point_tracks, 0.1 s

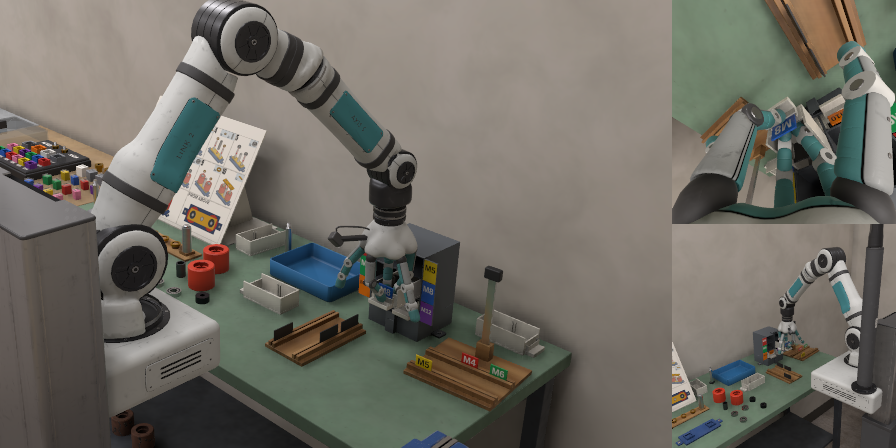R 93 130 1608, -2 92 40, 69 -28 67, 4, tips 0 -11 145, 89 -29 145, 6 8 148, -5 8 148, -95 -31 143. Base. Camera 852, 4 -92 -38
0: (387.6, 233.8, 1.561)
1: (380.7, 294.4, 1.600)
2: (389.1, 290.2, 1.616)
3: (0.000, -0.011, 0.145)
4: (0.089, -0.029, 0.145)
5: (0.006, 0.008, 0.148)
6: (-0.005, 0.008, 0.148)
7: (-0.095, -0.031, 0.143)
base: (0.000, 0.000, 0.000)

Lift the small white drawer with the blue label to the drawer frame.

0: (388.8, 233.4, 1.562)
1: (380.6, 294.6, 1.600)
2: (391.5, 289.0, 1.621)
3: (0.000, 0.013, 0.127)
5: (-0.006, -0.013, 0.131)
6: (0.007, -0.013, 0.131)
7: (-0.099, -0.033, 0.140)
